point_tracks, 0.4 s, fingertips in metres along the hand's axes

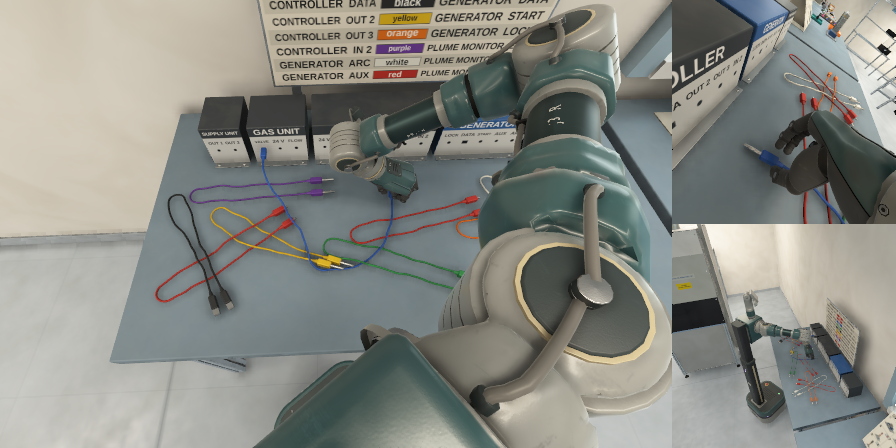R 136 -82 746, 5 37 93, 100 -3 -4, 23, tips 15 27 124, 23 66 125, 6 66 125, -9 41 65, -21 39 59. Base. Head -37 60. Camera 1441, 0 -49 -87
0: (398.6, 160.9, 0.635)
1: (382.6, 189.2, 0.747)
2: (400.7, 188.5, 0.745)
3 thumb: (0.015, 0.027, 0.124)
4 index: (0.023, 0.066, 0.125)
5 middle: (0.006, 0.066, 0.125)
6 ring: (-0.009, 0.041, 0.065)
7 little: (-0.021, 0.039, 0.059)
base: (0.000, 0.000, 0.000)
head: (-0.653, 1.052)

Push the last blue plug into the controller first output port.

0: (397.6, 165.7, 0.649)
1: (382.0, 192.7, 0.761)
2: (399.7, 192.0, 0.759)
4 index: (0.023, 0.066, 0.126)
head: (-0.652, 1.051)
